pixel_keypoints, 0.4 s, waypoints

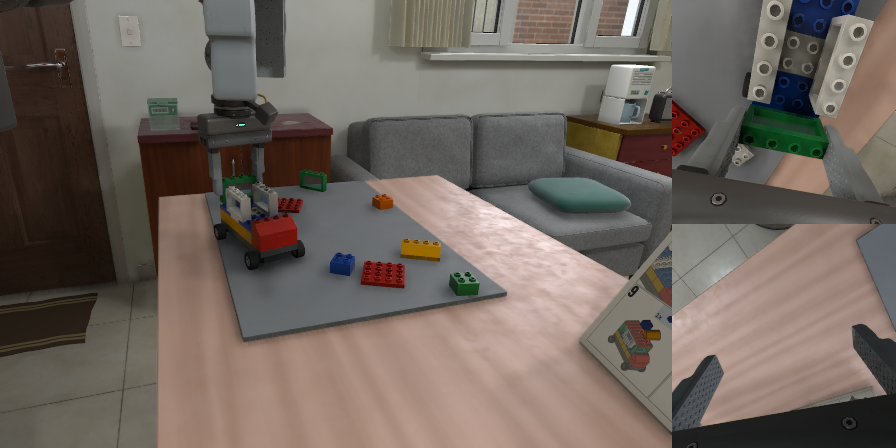R -48 -96 287, -3 92 38, 2 -38 92, 110. L -169 -69 824, -3 92 38, -83 19 -52, 63. Base. Camera 1184, 2 -92 -38

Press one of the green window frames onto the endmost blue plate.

R411063500 L397340502382449506420439498 B500500500
